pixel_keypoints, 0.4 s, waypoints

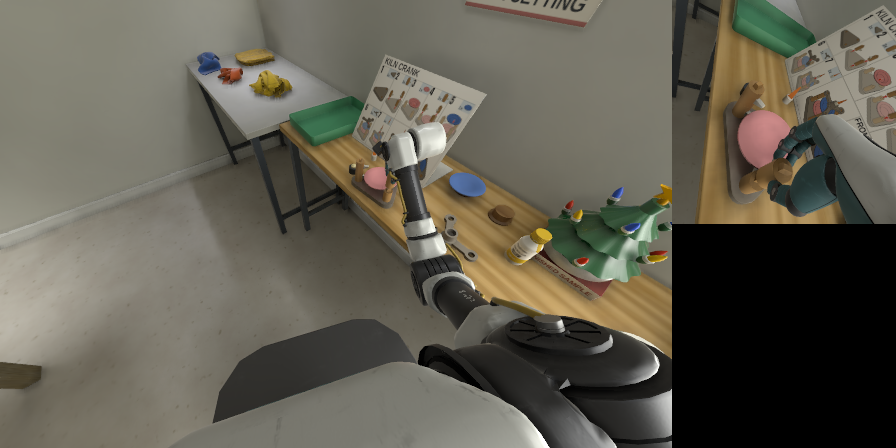R 183 -155 731, 0 60 80, -8 -80 60, 22, tips 15 28 124, 24 66 125, 6 65 125, -10 43 56, -22 42 51. Base. Camera 615, 0 -61 -79

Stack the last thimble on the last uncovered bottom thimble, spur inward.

R562390527555439531553431518t501514496i499492498m500494498r500499500l501500500
